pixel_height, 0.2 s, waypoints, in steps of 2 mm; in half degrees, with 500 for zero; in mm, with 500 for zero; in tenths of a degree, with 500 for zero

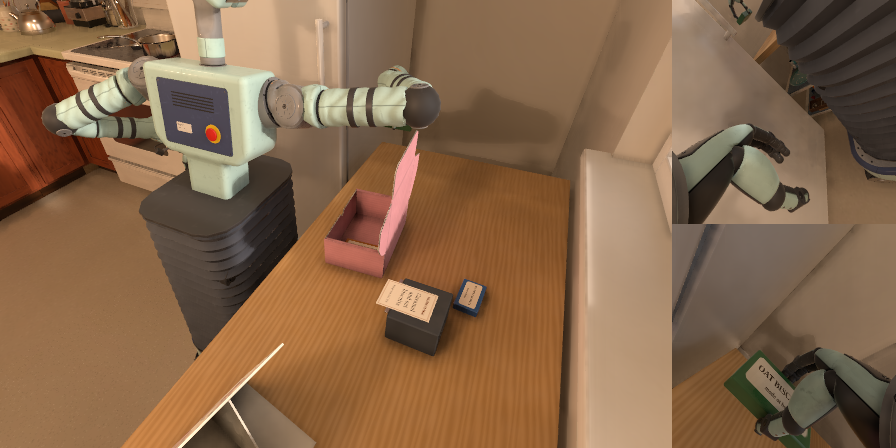R 196 541 1197, 4 99 9, 44 -10 89, 51, tips 13 5 105, 17 68 105, 4 69 105. L -546 758 1266, 0 100 -1, -97 0 -24, 44, tips 13 -11 104, 18 -68 105, 4 -67 105. Base. Camera 1497, -1 63 77, 100 2 0

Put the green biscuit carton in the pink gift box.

R397120478500500500485t501519498i500487498m500494499 L196169370500500500499t500500500i500500500m500501500 B442501500
